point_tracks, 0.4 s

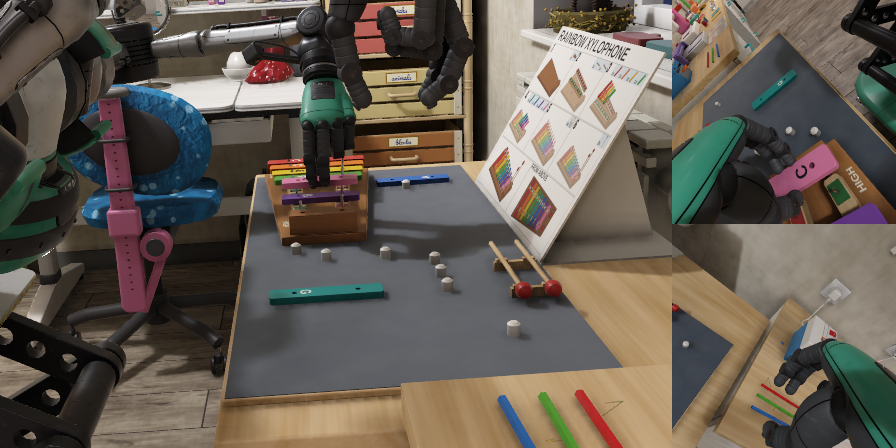R 46 -103 680, 5 95 30, 100 -6 3, 36, tips 15 21 124, 24 73 125, 6 72 125, -10 40 66, -21 39 60. L -24 -71 1270, 6 95 29, -3 -29 96, 24, tips 16 -28 123, 24 -67 125, 7 -66 124, -10 -42 56, -22 -42 51. Camera 403, -5 -95 -29
0: (389.3, -75.0, 0.644)
1: (358.2, 91.0, 0.679)
2: (430.7, 86.8, 0.681)
3: (0.015, 0.021, 0.124)
4: (0.024, 0.073, 0.125)
5: (0.006, 0.072, 0.125)
6: (-0.010, 0.040, 0.066)
7: (-0.021, 0.039, 0.060)
10: (312.6, 90.9, 1.235)
11: (318.0, 170.5, 1.290)
12: (318.3, 177.7, 1.249)
13: (0.016, -0.028, 0.123)
14: (0.024, -0.067, 0.125)
15: (0.007, -0.066, 0.124)
16: (-0.010, -0.042, 0.056)
17: (-0.022, -0.042, 0.051)

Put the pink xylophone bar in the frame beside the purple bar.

0: (389.7, -74.8, 0.645)
1: (358.6, 91.3, 0.679)
2: (431.1, 87.0, 0.681)
3: (0.015, 0.022, 0.124)
4: (0.024, 0.072, 0.125)
7: (-0.021, 0.040, 0.060)
10: (313.7, 100.8, 1.259)
11: (318.9, 179.8, 1.308)
12: (319.0, 184.6, 1.280)
13: (0.016, -0.040, 0.120)
14: (0.023, -0.061, 0.124)
15: (0.006, -0.061, 0.123)
16: (-0.011, -0.042, 0.056)
